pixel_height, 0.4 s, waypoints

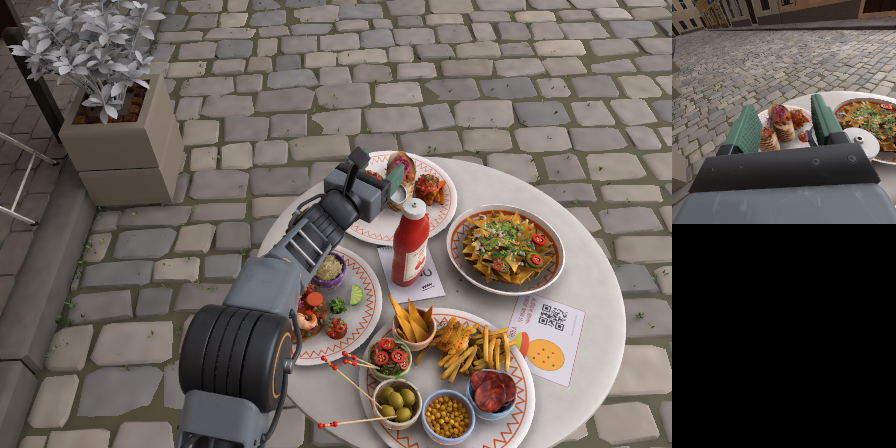R 58 672 718, 59 3 81, 81 -1 -59, 62. Camera 910, -2 75 66, 100 3 0

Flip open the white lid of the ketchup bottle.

R381165247500500500532
